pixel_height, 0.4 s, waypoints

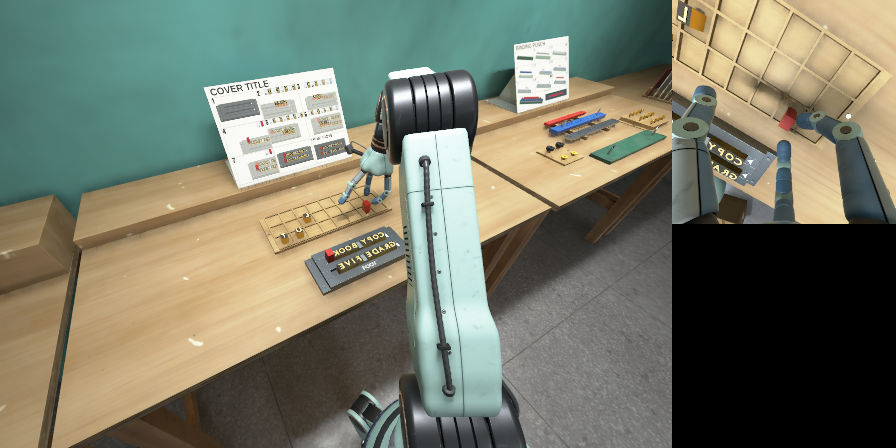R 92 507 649, -17 98 -8, 86 19 47, 75, tips 0 -87 145, 21 12 147, -21 12 146. Base. Camera 577, 0 69 72, 100 0 0

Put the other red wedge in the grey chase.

R363201052500500500501t500500500i500500500m500500500 B500500500
